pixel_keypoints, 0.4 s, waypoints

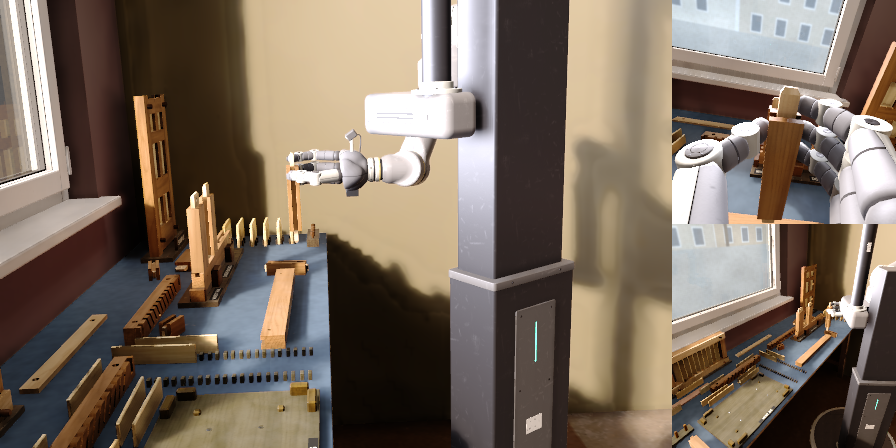R -97 -126 1636, -100 4 -2, -3 -32 95, 27, tips 0 -26 176, 30 21 178, 0 24 179, -30 21 178. Base. Camera 529, -4 -98 -21

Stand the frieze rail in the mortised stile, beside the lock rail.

R508419500460425504460420496t500525490i500487496m500484495r500486495 B626500500
